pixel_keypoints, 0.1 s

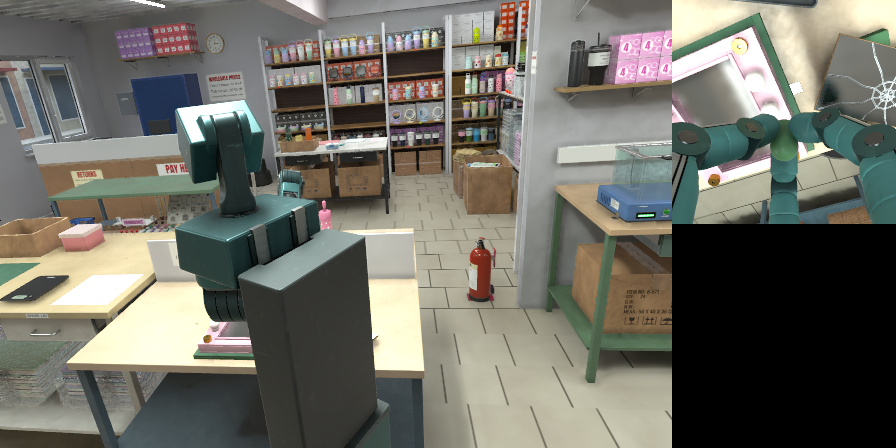R -153 66 1414, 9 93 35, 50 26 -83, 9, tips 0 -12 150, 11 6 151, -13 7 152. Base. Camera 827, -9 -93 -35

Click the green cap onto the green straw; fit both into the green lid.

R449478499450524509458532490t499532476i460479461m542476456 B471499532
